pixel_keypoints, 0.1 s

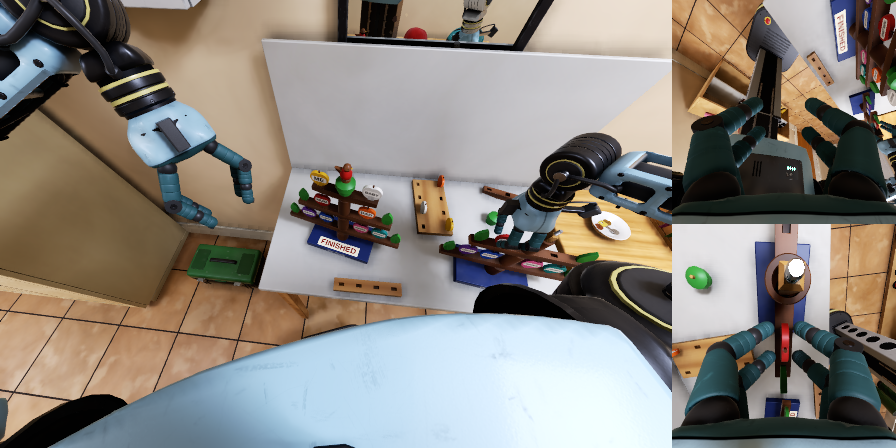R 399 31 515, 16 56 81, -22 83 -52, 19, tips 19 -18 131, 19 18 131, -19 17 131, -19 -18 131. L -165 -31 331, 29 72 63, 73 -59 34, 43, tips 19 29 131, 19 -30 131, -19 -30 131, -19 29 131. Base. Head -14 60. Camera 662, 0 -50 -87

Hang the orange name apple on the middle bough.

R713455445677500453681517459t500500500i500500500m500500500r500500500 L326345499408449502367488497i500500500m500501500r500500500 B500500500
